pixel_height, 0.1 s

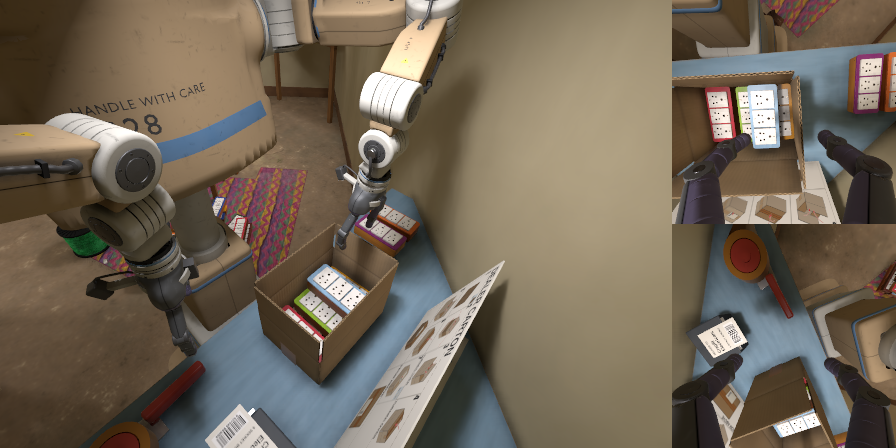R -214 479 250, -1 100 0, -37 0 93, 95, tips 0 -56 146, 0 55 146. L 81 488 470, -7 100 6, 67 0 74, 77, tips 0 47 146, 0 -46 147. Base. Camera 741, 5 70 71, 100 -7 0

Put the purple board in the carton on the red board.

R188315262500500500501t500500500i500500500 L369217252501500500500t500500500i500501500 B500500500
